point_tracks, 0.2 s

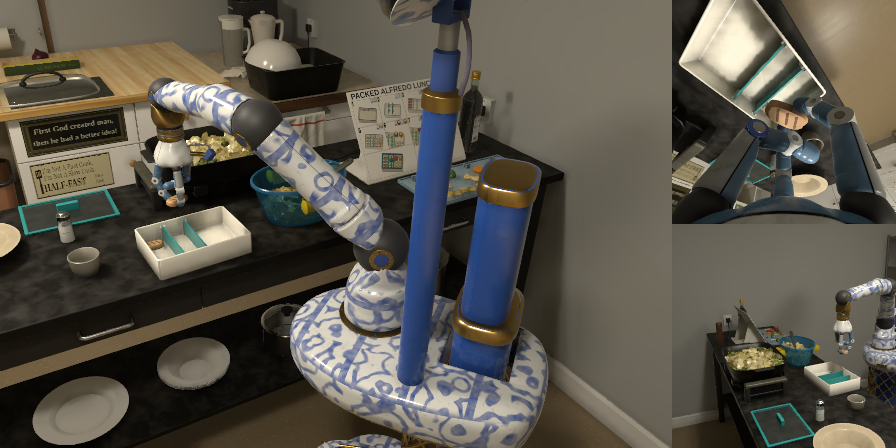R -379 -66 1455, -1 87 49, -63 37 -68, 33, tips 0 28 102, 18 10 147, -22 11 148. Base. Camera 1690, 2 -87 -50
0: (171.7, 149.0, 1.396)
1: (186.5, 191.7, 1.473)
2: (168.7, 199.3, 1.437)
3: (0.000, 0.028, 0.102)
4: (0.018, 0.010, 0.147)
5: (-0.022, 0.011, 0.148)
base: (0.000, 0.000, 0.000)

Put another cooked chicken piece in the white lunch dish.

0: (166.6, 166.2, 1.409)
1: (179.4, 209.0, 1.480)
2: (165.2, 213.9, 1.457)
4: (0.015, 0.009, 0.146)
5: (-0.018, 0.010, 0.148)
